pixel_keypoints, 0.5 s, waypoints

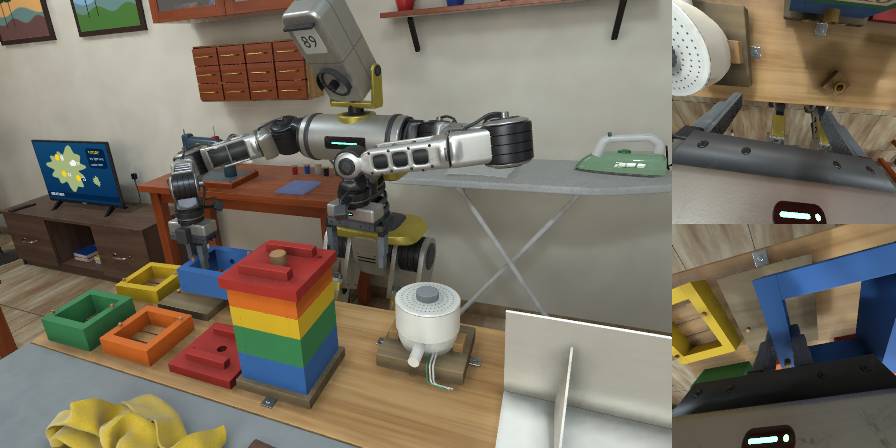R -342 103 1138, 7 93 37, 91 9 -40, 20. L 47 70 978, 7 92 37, -84 -15 52, 110. Base. Camera 607, -7 -92 -38

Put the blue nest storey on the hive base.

R335503538341565533347567540 L518469500 B500500500
